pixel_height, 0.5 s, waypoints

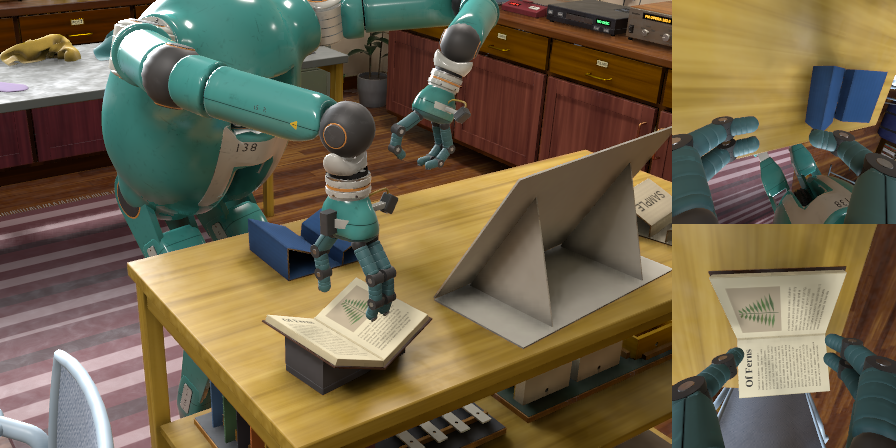R 27 579 1039, 4 100 -5, 67 -6 -74, 89, tips 0 -54 145, 12 53 147, -12 53 147. L 148 558 1504, -35 91 -24, -75 -42 -50, 49, tips 0 34 130, 12 -32 131, -12 -32 131. Base. Camera 687, 0 41 91, 100 -1 0

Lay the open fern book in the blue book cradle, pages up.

R349293108500500500537t500453481i500549482m500549482 L411162128500500500501t500500499i500500500m500500500 B500500500
